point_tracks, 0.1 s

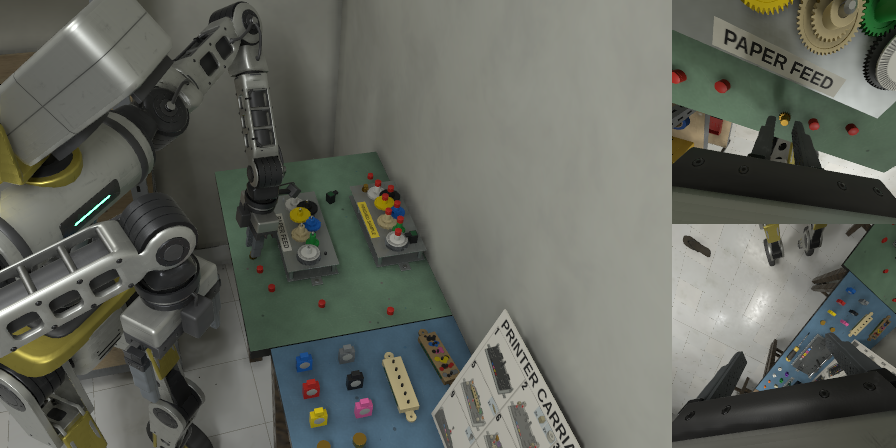R -185 155 815, -5 71 70, 47 -61 64, 110. L -182 50 1495, -19 74 64, 41 66 -63, 24. Base. Camera 1129, 5 -71 -70
0: (168.7, 288.1, 0.731)
1: (146.3, 393.7, 0.773)
2: (212.6, 314.7, 0.857)
10: (259.0, 204.4, 1.418)
11: (255.8, 252.5, 1.481)
12: (249.2, 239.0, 1.509)
base: (0.000, 0.000, 0.000)

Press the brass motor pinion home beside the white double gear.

0: (168.5, 288.1, 0.731)
1: (146.1, 393.8, 0.773)
2: (212.5, 314.7, 0.857)
10: (259.1, 207.6, 1.424)
11: (255.9, 255.4, 1.487)
12: (249.3, 241.9, 1.515)
